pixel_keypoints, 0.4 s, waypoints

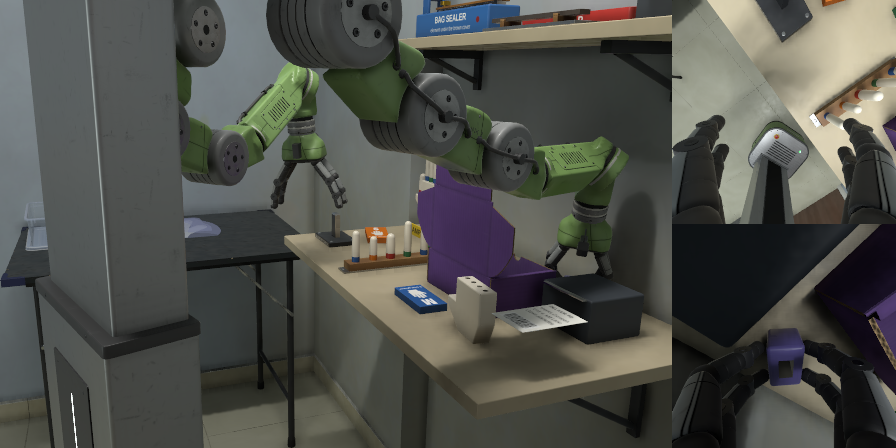R 458 117 1220, 0 88 48, -93 -17 32, 40, tips 18 -29 147, 18 27 147, -18 26 147, -18 -26 147. L -60 -52 1393, 8 95 28, 96 0 -29, 126, tips 18 74 147, 18 -74 147, -18 -74 147, -18 74 147. Base. Camera 430, 1 -97 -24

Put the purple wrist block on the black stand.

R746508500745591503725586497t500509499i500492498m500492498r500507498
